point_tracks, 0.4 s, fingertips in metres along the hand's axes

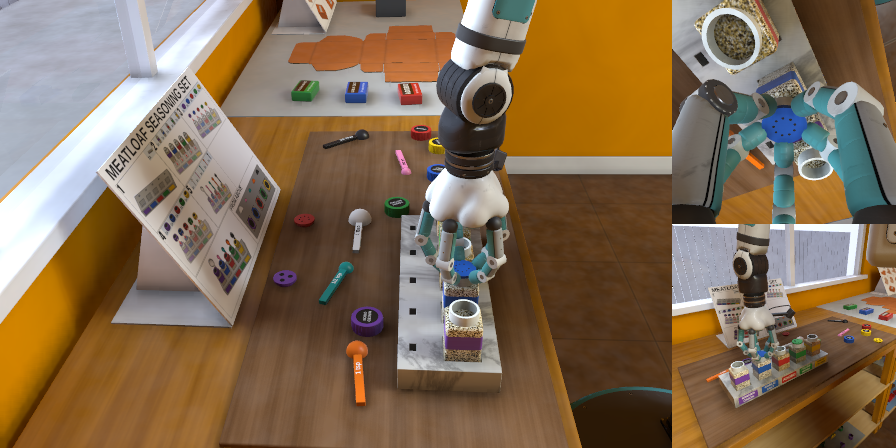R 170 57 900, 4 85 53, 4 53 -85, 31, tips 0 -23 145, 23 -8 145, 14 19 145, -14 19 145, -22 -7 145. Base. Camera 660, -4 -85 -53
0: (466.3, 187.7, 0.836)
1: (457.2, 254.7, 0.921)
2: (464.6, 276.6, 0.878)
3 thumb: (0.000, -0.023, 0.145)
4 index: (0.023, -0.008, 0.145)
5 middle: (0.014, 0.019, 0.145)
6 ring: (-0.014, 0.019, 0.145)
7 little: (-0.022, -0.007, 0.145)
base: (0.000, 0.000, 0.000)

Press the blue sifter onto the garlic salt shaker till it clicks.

0: (466.0, 191.4, 0.838)
1: (457.9, 260.7, 0.918)
2: (463.4, 276.9, 0.886)
3 thumb: (0.000, -0.021, 0.143)
4 index: (0.018, -0.006, 0.143)
5 middle: (0.011, 0.015, 0.143)
6 ring: (-0.011, 0.015, 0.143)
7 little: (-0.017, -0.006, 0.143)
